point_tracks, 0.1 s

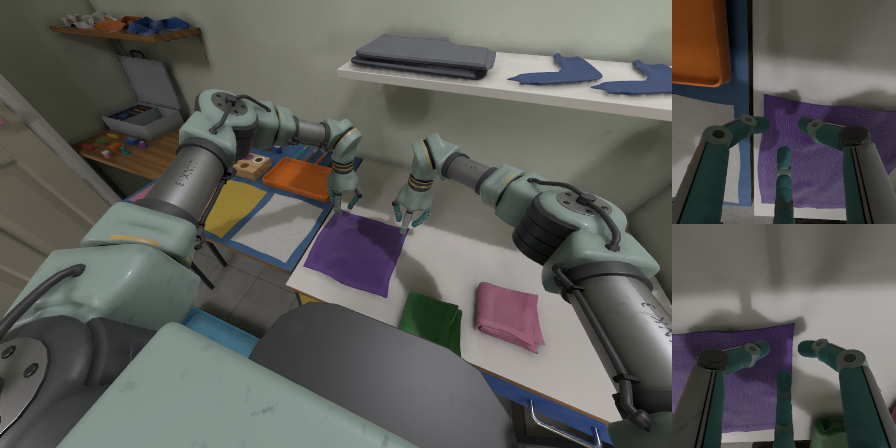R 216 -1 691, 0 67 74, 56 62 -56, 38, tips 0 -27 146, 23 13 146, -23 14 147. L 20 -57 743, 0 67 74, 97 -17 15, 38, tips 0 27 147, 23 -13 146, -23 -13 146. Base. Head 22 48. Camera 1319, 0 -67 -75
0: (415.2, 192.7, 0.602)
1: (398.2, 217.0, 0.707)
2: (412.0, 228.6, 0.674)
3: (0.000, -0.027, 0.146)
4: (0.023, 0.013, 0.146)
5: (-0.023, 0.014, 0.147)
10: (341.7, 176.1, 0.654)
11: (349.4, 204.5, 0.748)
12: (332.5, 207.2, 0.739)
13: (0.000, 0.027, 0.147)
14: (0.023, -0.013, 0.146)
15: (-0.023, -0.013, 0.146)
base: (0.000, 0.000, 0.000)
head: (0.383, 0.837)

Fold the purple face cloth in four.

0: (412.0, 192.0, 0.614)
1: (395.4, 216.0, 0.719)
2: (409.4, 226.9, 0.688)
4: (0.024, 0.013, 0.146)
5: (-0.023, 0.014, 0.146)
10: (342.5, 175.1, 0.667)
11: (350.1, 203.6, 0.759)
12: (333.2, 205.4, 0.753)
14: (0.024, -0.013, 0.146)
head: (0.381, 0.838)
